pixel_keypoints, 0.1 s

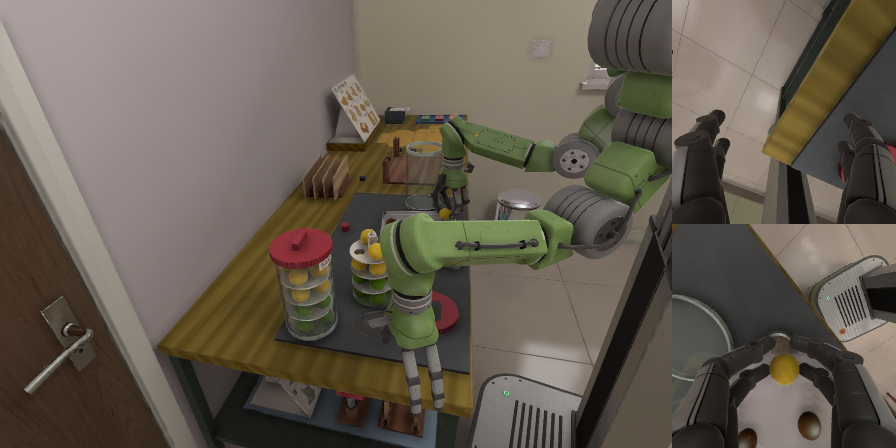R 364 -44 1205, 8 87 49, 55 38 -75, 14, tips 18 -16 145, 18 14 144, -18 24 146, -18 -24 146. L 127 247 647, 8 86 50, -20 -48 86, 126, tips 18 74 147, 18 -74 147, -18 -74 147, -18 74 147. Base. Camera 632, -8 -86 -50

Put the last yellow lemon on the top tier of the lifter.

R614417491608467488615472494t500500500i500500500m500490497r500510497
